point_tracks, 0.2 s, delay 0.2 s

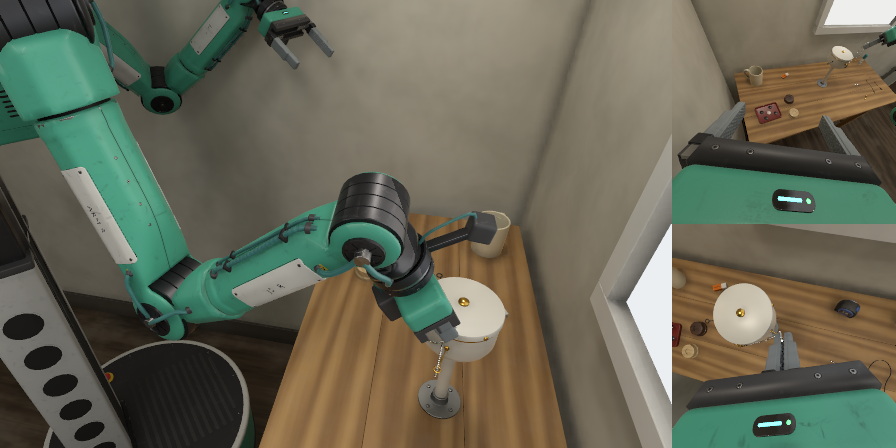R 136 129 544, 49 64 59, 19 58 -79, 2. L -54 -376 980, 65 76 -7, -61 46 -65, 110. Camera 726, 0 -80 -60
0: (405.8, 271.8, 0.473)
1: (440.8, 320.2, 0.552)
2: (447.8, 334.2, 0.535)
10: (276.4, 16.5, 0.989)
11: (291.3, 61.7, 0.939)
12: (328.7, 49.2, 1.022)

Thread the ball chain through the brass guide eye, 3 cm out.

0: (402.5, 297.2, 0.497)
1: (436.3, 339.6, 0.577)
2: (443.4, 354.8, 0.558)
10: (276.5, 16.6, 0.989)
11: (291.4, 61.7, 0.939)
12: (328.8, 49.2, 1.022)
